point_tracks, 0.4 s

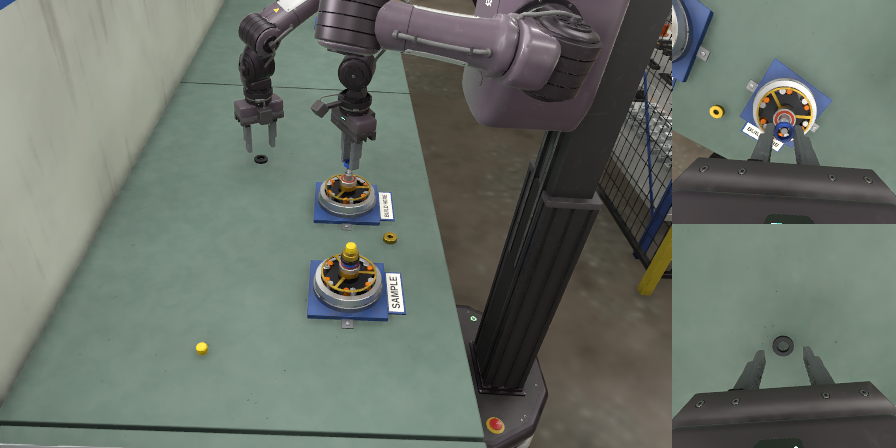R -190 -202 1383, -4 78 62, 87 -28 41, 52. L 31 -140 1202, -5 79 61, -49 -56 67, 26. Base. Camera 762, 5 -78 -62
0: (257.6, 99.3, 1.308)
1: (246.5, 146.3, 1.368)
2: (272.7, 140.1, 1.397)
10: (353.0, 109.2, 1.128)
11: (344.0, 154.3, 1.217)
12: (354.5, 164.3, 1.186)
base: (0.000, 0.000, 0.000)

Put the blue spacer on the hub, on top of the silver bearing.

0: (257.5, 99.4, 1.308)
1: (246.4, 146.4, 1.368)
2: (272.6, 140.2, 1.397)
10: (352.1, 119.4, 1.142)
11: (346.0, 166.0, 1.223)
12: (350.5, 170.4, 1.209)
